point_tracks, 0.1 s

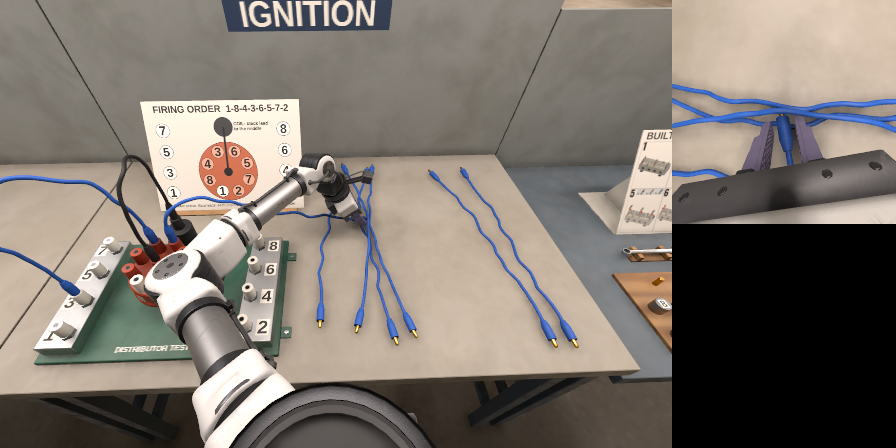R 65 -19 847, 48 48 73, 29 70 -65, 28. Base. Head -2 47. Camera 634, 0 -68 -73
0: (338.0, 192.3, 0.759)
1: (355.3, 210.3, 0.863)
2: (361.2, 222.2, 0.832)
base: (0.000, 0.000, 0.000)
head: (-0.029, 0.821)

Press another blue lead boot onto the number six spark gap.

0: (338.0, 192.4, 0.759)
1: (356.9, 213.7, 0.854)
2: (359.5, 218.7, 0.841)
